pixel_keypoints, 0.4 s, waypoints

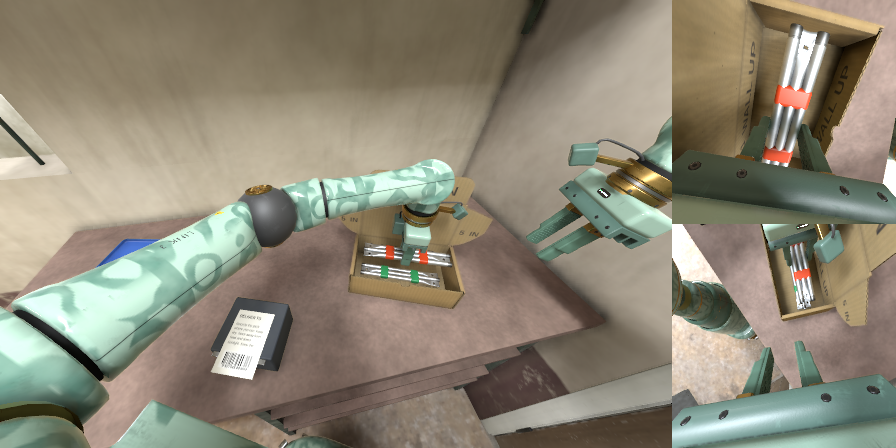R 352 36 381, -34 65 68, 18 -67 72, 30. L 171 72 552, 1 71 70, -19 69 -70, 38. Base. Head 15 43. Camera 1379, 0 -73 -68

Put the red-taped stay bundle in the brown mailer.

R790452501 L573518583563575578563552564 B500500500
